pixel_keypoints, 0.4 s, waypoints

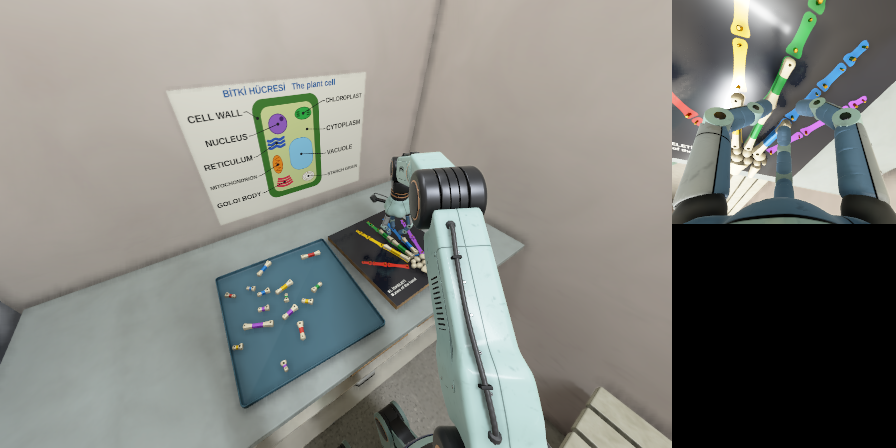R 218 20 883, 5 75 66, 85 -37 37, 32, tips 0 -24 146, 21 12 146, -21 12 146. Base. Camera 646, 0 -77 -64

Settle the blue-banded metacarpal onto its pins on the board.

R578474474566516477576512470t500500500i500500500m500500500 B500500500
